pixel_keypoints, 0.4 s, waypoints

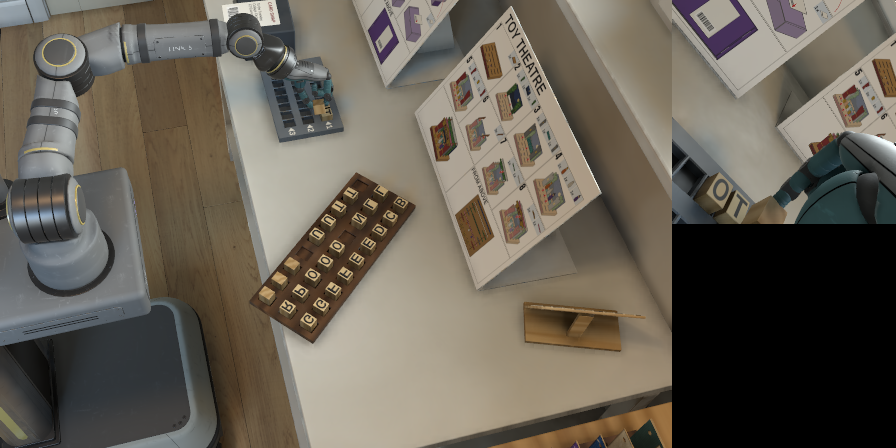R -35 -239 1569, 14 65 75, 99 -17 -3, 9, tips 13 24 104, 13 54 105, 6 38 52. Base. Camera 1255, 3 -54 -84

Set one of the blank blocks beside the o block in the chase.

R471217526478293523488289524t501510497i502491498m500500501 B500500500
